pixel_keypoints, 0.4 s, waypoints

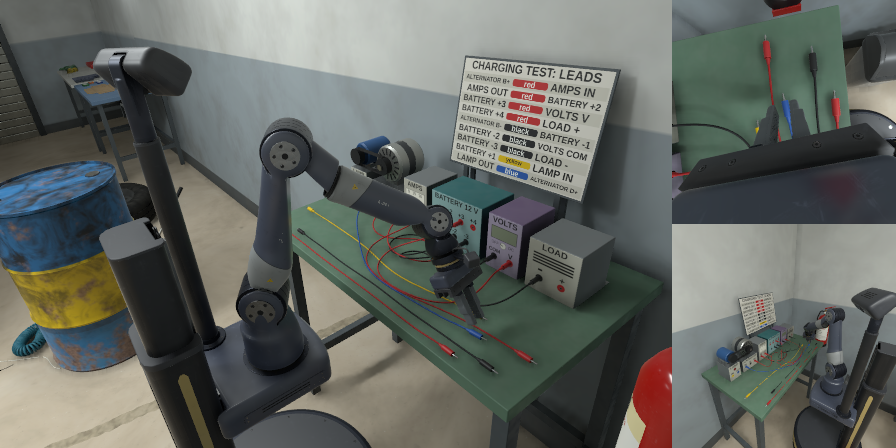R 296 197 966, 43 90 8, -72 39 -57, 19. Base. Camera 723, -10 -87 -48

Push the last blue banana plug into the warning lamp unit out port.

R615576516641643514631656516 B500500500
